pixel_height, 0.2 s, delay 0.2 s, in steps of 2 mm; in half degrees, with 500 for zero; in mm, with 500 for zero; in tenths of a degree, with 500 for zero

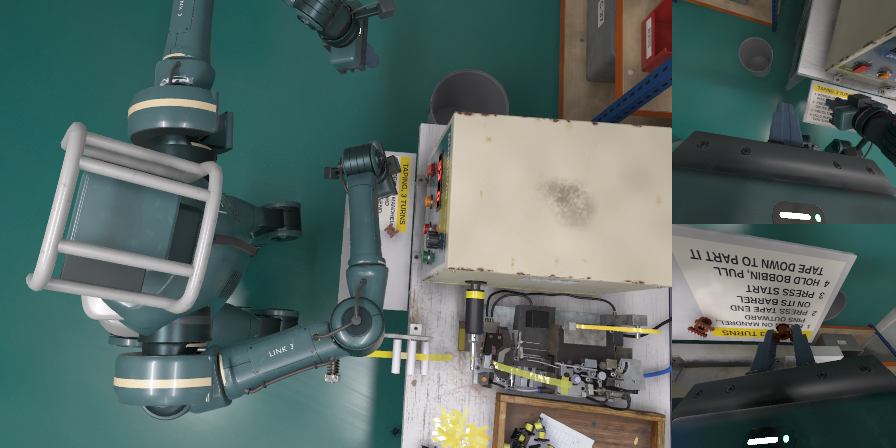R 107 1239 304, 31 95 10, -28 -1 96, 23. L 63 1043 480, 45 89 -3, -7 0 -100, 0. Base. Camera 2012, 0 99 16, 100 0 0

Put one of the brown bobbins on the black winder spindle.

R385195413512517517494 L371060484500500500501 B500500500
